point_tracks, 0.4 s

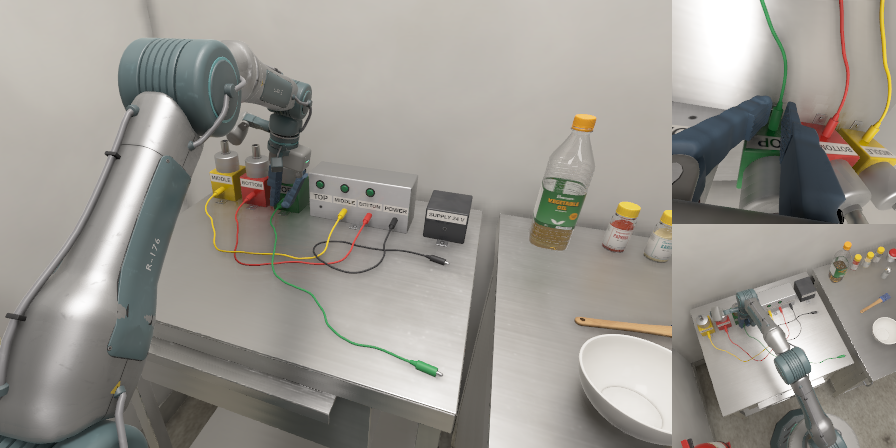R -140 -57 963, -18 80 57, -92 -34 20, 17. Base. Camera 481, 0 -86 -50
0: (281.5, 153.6, 0.894)
1: (283.2, 201.5, 0.959)
2: (269.4, 196.4, 0.966)
base: (0.000, 0.000, 0.000)

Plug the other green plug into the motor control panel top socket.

0: (294.6, 154.1, 0.803)
1: (295.5, 206.2, 0.871)
2: (282.2, 198.8, 0.884)
